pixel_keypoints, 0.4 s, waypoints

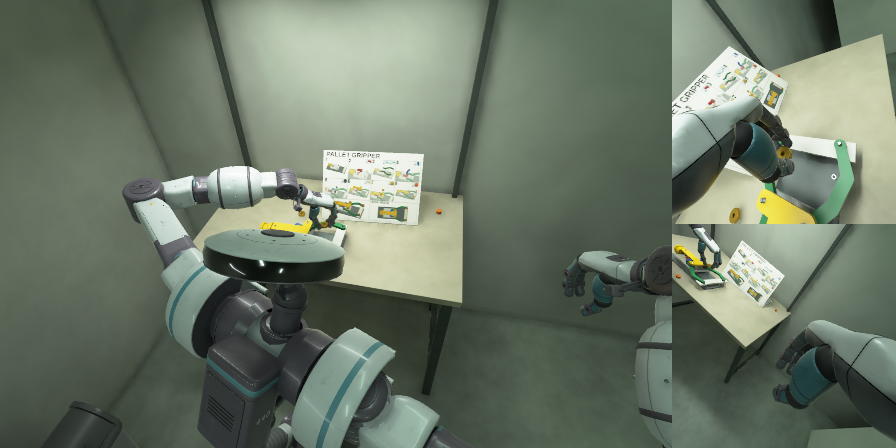R 540 165 802, 5 74 67, -1 -67 74, 28, tips 22 33 153, 34 82 155, 9 82 154. L -46 -2 1426, 6 73 68, -90 33 -28, 20, tips 22 -37 153, 33 -75 154, 9 -79 154. Base. Camera 1075, -6 -74 -67

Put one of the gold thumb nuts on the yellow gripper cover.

R767556501749626497736595503t500500500m500500500 L462467490463505491468501489t501484495i499508497m500508497 B500500500
